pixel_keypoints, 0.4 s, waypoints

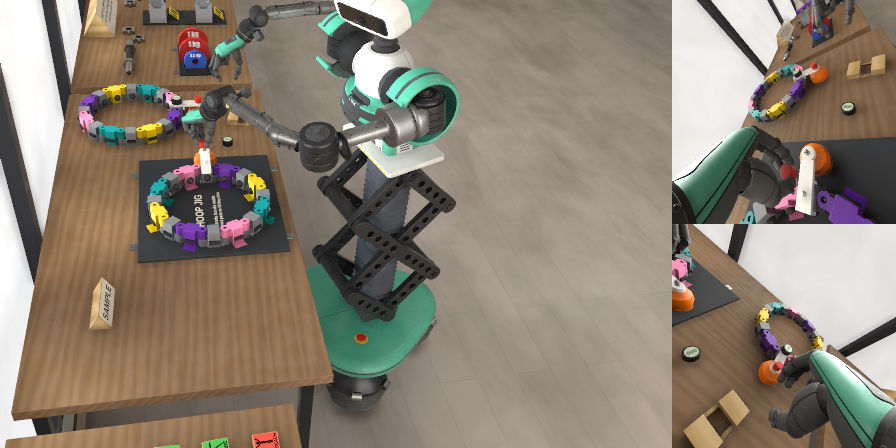R -358 -487 2264, -8 80 60, -95 11 -28, 37, tips 15 21 124, 23 73 126, 6 73 126, -10 40 66, -21 39 60. L -382 -238 1975, -9 77 63, 71 49 -50, 13, tips 15 -32 124, 24 -59 126, 5 -59 125, -10 -43 56, -22 -42 51. Base. Camera 1187, 8 -78 -62

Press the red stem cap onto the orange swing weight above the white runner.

R391227500401278501382279499t500500500i500500500m500500500r500500500l500500500 L364314522368369523364365520t502485495i498509497m500506497r499500500l500500500 B500500500
